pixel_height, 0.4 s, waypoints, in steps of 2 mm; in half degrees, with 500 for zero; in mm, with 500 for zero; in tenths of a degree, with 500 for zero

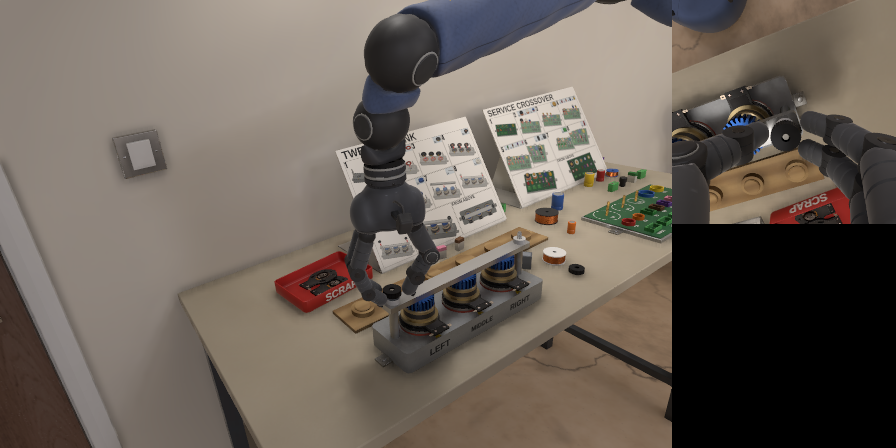R 49 385 606, 0 100 0, -99 0 -14, 29, tips 0 -26 175, 15 25 177, -15 26 177. Base. Camera 1382, -4 40 92, 99 11 0

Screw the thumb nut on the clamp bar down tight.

R391285499499409500507t500497500i500503501m500503501
